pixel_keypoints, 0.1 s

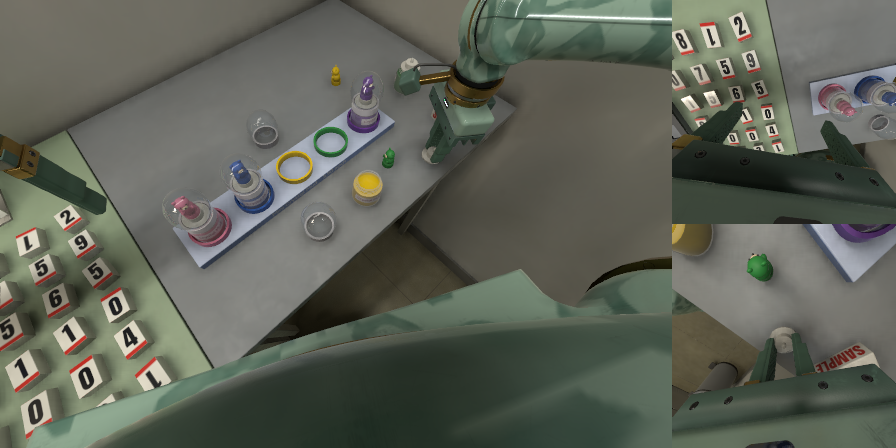R 187 -140 464, 0 40 92, -14 -91 40, 22. L -316 -7 254, 0 39 92, 96 -27 11, 110. Base. Camera 1193, 0 -40 -92

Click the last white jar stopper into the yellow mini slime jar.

R630293461600388480596376462 L075359501 B500500500
